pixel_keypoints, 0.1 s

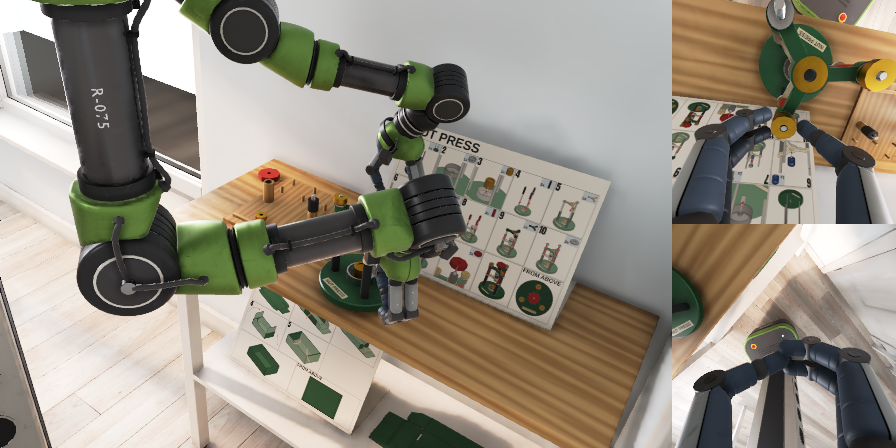R 79 133 894, -6 83 55, 26 55 -80, 0, tips 0 -4 128, 12 4 130, -12 5 130. L 110 -54 1147, -6 83 55, -85 -34 41, 27, tips 0 23 145, 12 -21 147, -12 -21 147. Base. Camera 770, 7 -84 -55

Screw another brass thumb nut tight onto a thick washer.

R561534500t500500500i500500499m500499500 L564370500544451498567461501t500500500i500500500m500500500 B500500500
